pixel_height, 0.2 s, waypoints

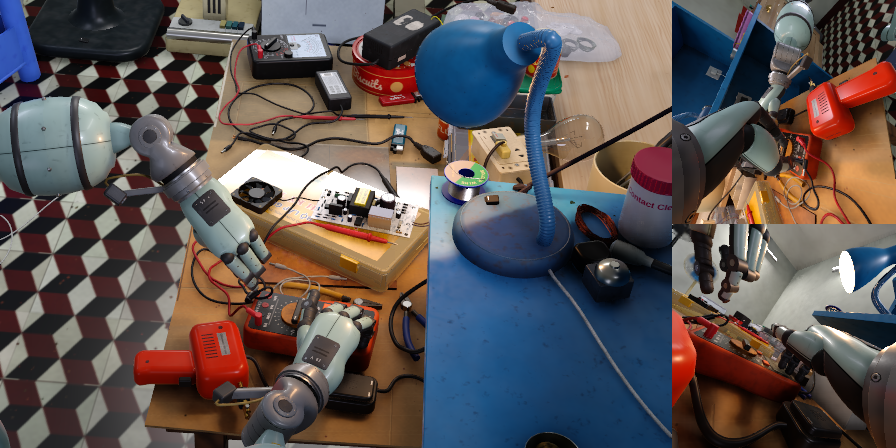R 66 992 997, 31 70 65, 34 -72 61, 0, tips 64 91 85, 23 60 117, 6 61 123, -13 57 117. L -65 936 1054, 37 91 17, -58 9 81, 8, tips 15 -30 124, 16 -64 125, 7 -43 74, -10 -40 66. Camera 1029, 4 62 78, 100 -6 0

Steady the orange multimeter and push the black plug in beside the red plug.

R341345030500500501501t500500500i500501500m500499500r500499500 L243273091508516498501t500501500i500500500r500500500
